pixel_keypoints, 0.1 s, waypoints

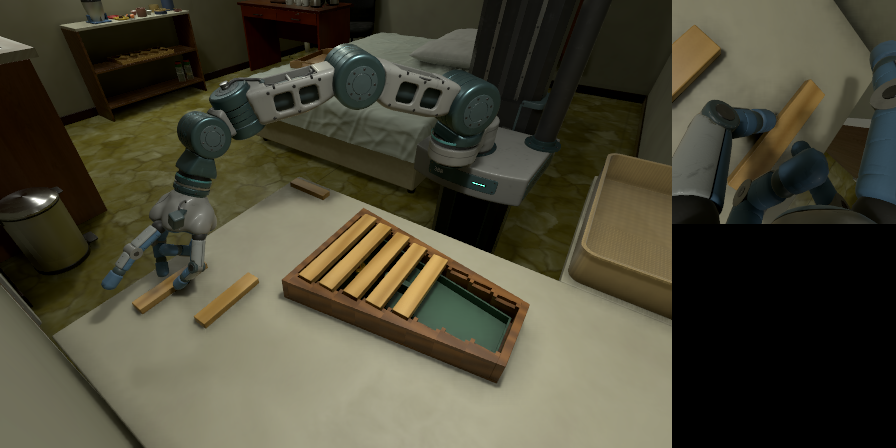R -301 92 650, -31 93 21, -81 -37 46, 29, tips 0 -24 157, 107 0 151, 0 24 158, 23 0 98. Base. Camera 507, -1 -78 -63

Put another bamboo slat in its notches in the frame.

R351489510343587511329572507t500500500i499500500m500500500r500500500
